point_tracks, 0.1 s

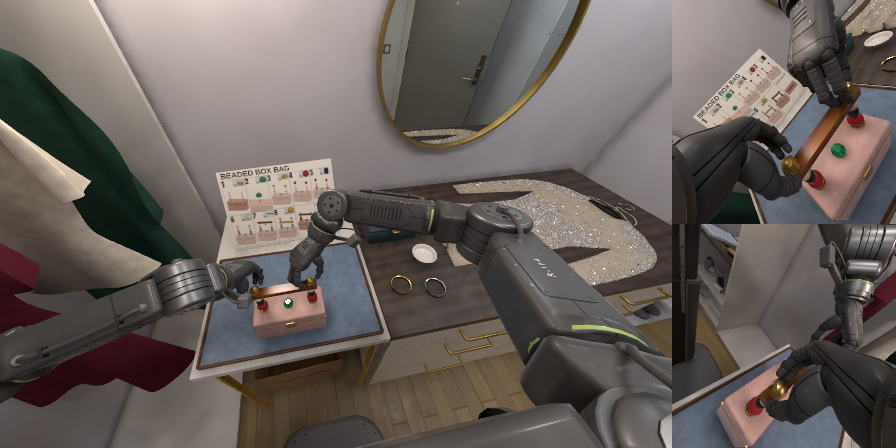R -64 137 549, 6 78 63, -84 38 -38, 30, tips 12 18 104, 20 61 105, 6 61 105, -8 34 56, -18 33 50. L -195 154 531, 6 71 70, -12 70 -70, 30, tips 12 -18 104, 20 -61 105, 5 -60 105, -8 -34 55, -18 -33 50. Base. Camera 1539, 0 -71 -71
0: (301.2, 243.6, 0.474)
1: (317.8, 274.1, 0.558)
2: (299.6, 283.7, 0.539)
3: (0.012, 0.018, 0.104)
4: (0.020, 0.061, 0.105)
5: (0.006, 0.061, 0.105)
6: (-0.008, 0.034, 0.056)
7: (-0.018, 0.033, 0.050)
10: (233.8, 257.5, 0.447)
11: (248.7, 297.9, 0.514)
12: (256.7, 278.9, 0.549)
13: (0.012, -0.018, 0.104)
14: (0.020, -0.061, 0.105)
15: (0.005, -0.060, 0.105)
16: (-0.008, -0.034, 0.055)
17: (-0.018, -0.033, 0.050)
base: (0.000, 0.000, 0.000)

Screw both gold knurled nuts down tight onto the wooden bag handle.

0: (301.8, 245.2, 0.470)
1: (317.6, 273.5, 0.559)
2: (300.4, 284.4, 0.538)
4: (0.020, 0.060, 0.105)
6: (-0.008, 0.034, 0.055)
10: (232.3, 257.6, 0.447)
11: (249.7, 297.8, 0.514)
12: (256.0, 278.7, 0.549)
17: (-0.017, -0.033, 0.049)
